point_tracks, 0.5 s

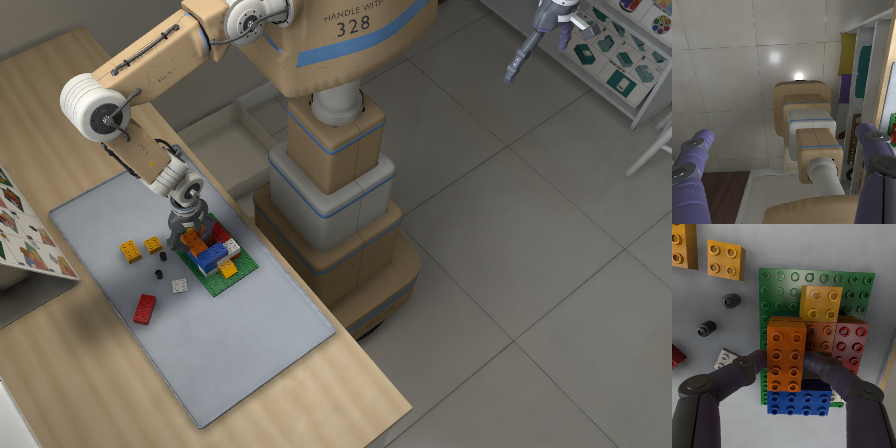R -320 42 1606, -6 54 84, 76 -52 39, 28, tips 0 -21 145, 0 23 146. L 374 -306 1321, -6 54 84, -78 50 -38, 126, tips 0 75 146, 0 -74 147. Base. Camera 1458, 6 -54 -84
0: (186.8, 212.4, 1.505)
1: (184.0, 247.5, 1.596)
2: (201.8, 236.2, 1.615)
3: (0.000, -0.021, 0.145)
4: (0.000, 0.023, 0.146)
10: (557.4, 6.7, 1.220)
11: (509.5, 74.7, 1.294)
12: (562.7, 42.2, 1.349)
13: (0.000, 0.075, 0.146)
14: (0.000, -0.074, 0.147)
base: (0.000, 0.000, 0.000)

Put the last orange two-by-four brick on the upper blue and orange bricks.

0: (186.0, 208.0, 1.492)
1: (182.7, 244.0, 1.583)
2: (201.6, 232.0, 1.603)
3: (0.000, -0.022, 0.145)
4: (0.000, 0.022, 0.147)
10: (557.5, 6.5, 1.220)
11: (509.5, 74.6, 1.293)
12: (562.7, 42.1, 1.348)
